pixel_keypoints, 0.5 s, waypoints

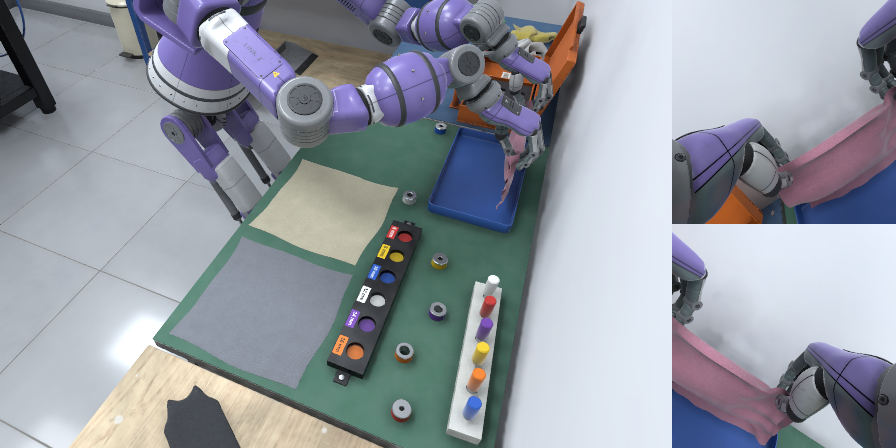R 358 -134 919, 20 73 65, 90 13 -42, 1, tips 16 42 121, 21 57 124, 4 59 124, -12 56 122. L 431 -257 1041, 20 73 66, -90 -13 42, 0, tips 15 -41 123, 21 -55 125, 4 -57 124, -13 -52 122. Base. Camera 731, 0 -68 -73

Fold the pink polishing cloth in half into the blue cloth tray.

R688324501682404499690405502t500502499i500498499m500500499r500500500 L699258501692334500701333500t500495498i499504498m500501500r500500500 B500500500
